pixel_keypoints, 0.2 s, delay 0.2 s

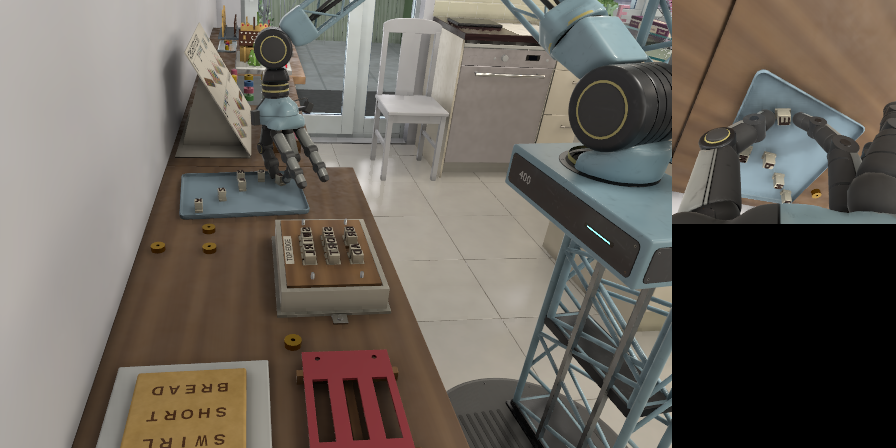R -130 -122 1256, 1 91 41, 65 30 -70, 24, tips 0 -25 176, 30 125 157, 0 22 178, -30 125 157. Base. Camera 545, 7 -87 -48

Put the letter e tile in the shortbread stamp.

R441345500440419497448423503t500504499i500499501m500495499r500500500 B500500500
